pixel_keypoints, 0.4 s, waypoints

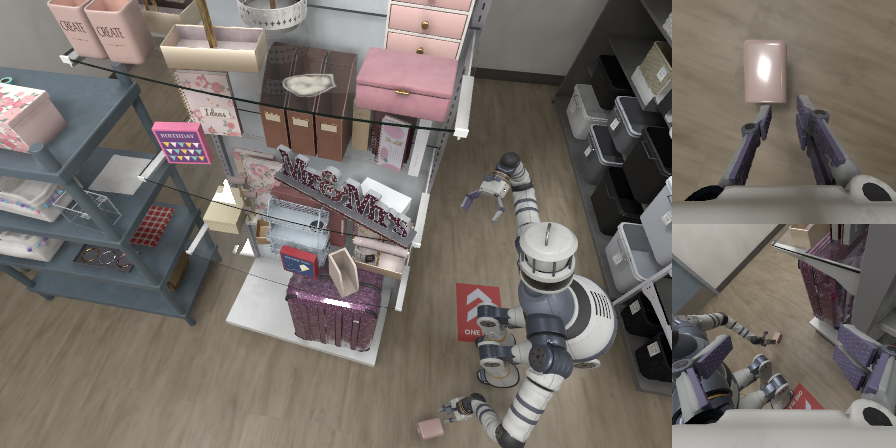R 535 -34 1374, -49 87 7, -55 -37 75, 120. L 494 861 1647, -34 60 72, -21 -80 57, 32. Camera 1972, 0 -58 -81

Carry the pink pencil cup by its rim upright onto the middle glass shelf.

R656444500 L620776537604775535608794535
